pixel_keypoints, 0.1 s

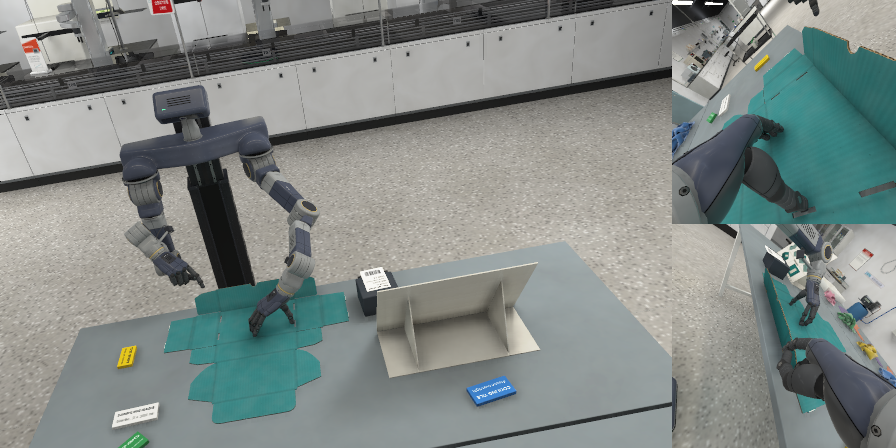R -510 212 1907, 23 87 44, 84 5 -53, 0, tips 33 78 95, 29 110 121, 5 40 64, -10 38 59, -22 37 54. L -197 317 1756, 10 88 47, 98 -18 13, 96, tips 15 13 122, 21 -106 124, 4 -107 125, -13 -107 122, -28 -104 102. Base. Camera 1932, -14 -86 -50

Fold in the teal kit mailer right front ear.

R340556502351599502355599502t500500501i500501500m500500501r500499500l500500500 L431613507456651508420664509t502496501m497498502 B500500500
